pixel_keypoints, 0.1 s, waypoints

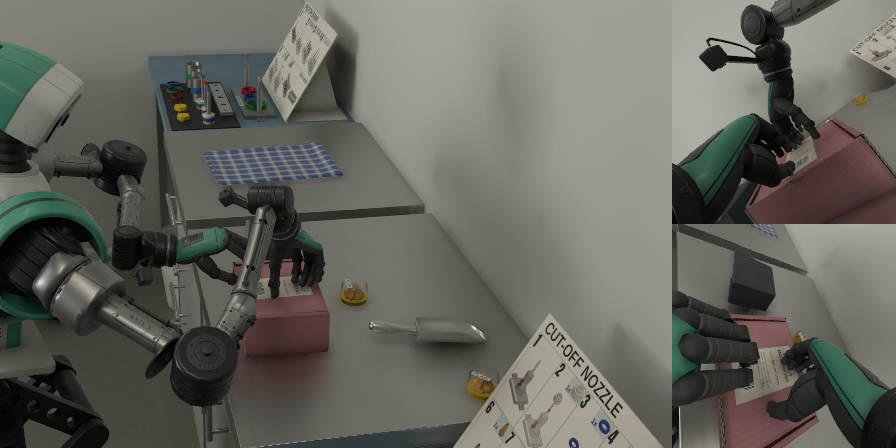R -90 110 1835, -11 93 36, 50 -26 82, 60, tips 15 9 125, 21 84 125, 4 84 126, -13 85 121, -28 87 109. L -165 94 1839, 68 59 43, -71 67 21, 12, tips 15 -33 124, 21 -60 126, 4 -61 125, -12 -61 121, -27 -63 109. Base. Camera 1851, 4 -90 -43

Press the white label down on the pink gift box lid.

R458502502438603500464583503t501501500i500499500m499511502r500500500l500500500 L363518501404585501418565500i500500500m500500500r500501500l500500500 B500500501
